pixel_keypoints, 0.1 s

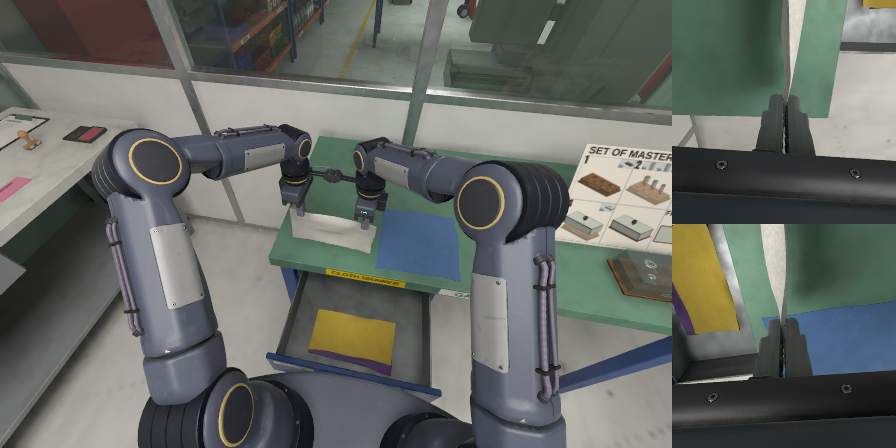R 80 0 765, 0 64 77, 26 -74 62, 2. L -98 -37 796, 0 63 77, -26 75 -61, 2. Base. Head 10 50. Camera 1586, 0 -64 -77

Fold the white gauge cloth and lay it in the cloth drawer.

R535466470530516477531510471 L461444471464495477466490471 B500500500
